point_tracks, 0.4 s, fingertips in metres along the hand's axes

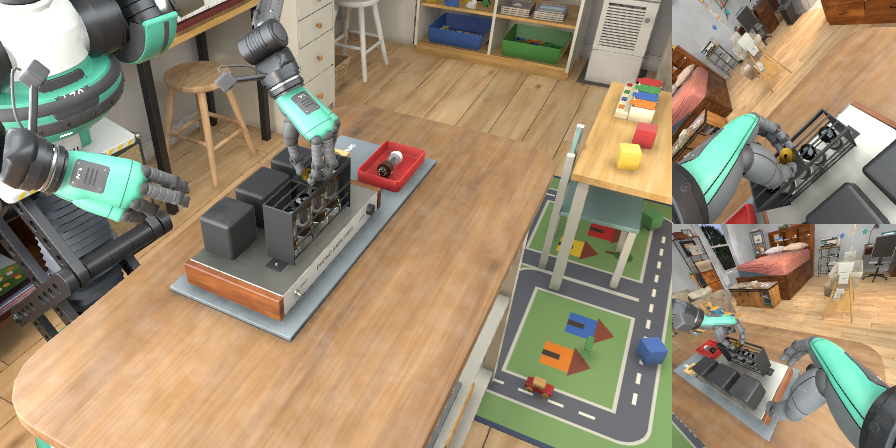R -249 -48 844, 24 16 96, 94 19 -27, 65, tips 15 7 124, 24 87 125, 6 87 125, -10 40 66, -22 39 60. L -45 -87 1034, 0 79 61, -76 -39 51, 19, tips 16 -28 124, 24 -61 125, 6 -63 125, -10 -40 60, -21 -39 54. Base. Camera 738, 0 -80 -60
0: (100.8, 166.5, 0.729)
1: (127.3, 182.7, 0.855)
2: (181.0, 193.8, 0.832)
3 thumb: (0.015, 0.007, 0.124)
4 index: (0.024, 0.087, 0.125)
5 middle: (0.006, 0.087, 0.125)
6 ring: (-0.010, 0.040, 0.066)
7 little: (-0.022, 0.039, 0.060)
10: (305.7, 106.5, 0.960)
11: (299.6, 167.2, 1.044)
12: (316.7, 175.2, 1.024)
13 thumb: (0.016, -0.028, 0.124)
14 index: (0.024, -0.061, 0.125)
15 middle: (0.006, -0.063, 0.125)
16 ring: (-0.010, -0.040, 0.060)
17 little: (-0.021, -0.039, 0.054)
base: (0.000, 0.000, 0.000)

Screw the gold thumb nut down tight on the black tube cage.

0: (100.1, 166.6, 0.729)
1: (126.7, 182.8, 0.855)
2: (180.6, 193.9, 0.832)
4 index: (0.024, 0.088, 0.125)
6 ring: (-0.010, 0.041, 0.066)
10: (305.7, 105.9, 0.961)
11: (307.4, 167.1, 1.043)
12: (308.8, 174.7, 1.024)
13 thumb: (0.015, -0.039, 0.122)
14 index: (0.023, -0.054, 0.123)
15 middle: (0.006, -0.058, 0.124)
16 ring: (-0.010, -0.040, 0.058)
17 little: (-0.021, -0.041, 0.052)
